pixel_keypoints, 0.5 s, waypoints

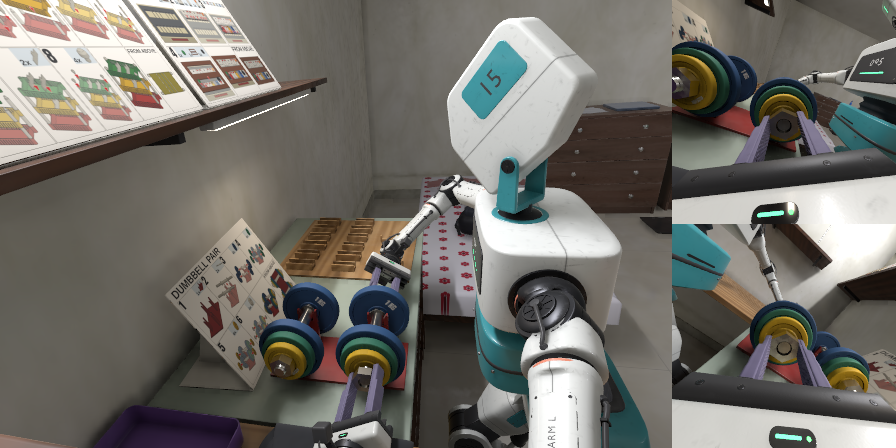R 121 195 1027, -23 41 -88, -89 -45 2, 45. L 60 307 780, 23 -40 89, 80 -45 -41, 48. Base. Camera 695, -10 -91 -40

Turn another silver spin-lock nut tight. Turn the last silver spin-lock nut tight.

R550574499553604489536614509 L519803502541734518517717485 B500500500
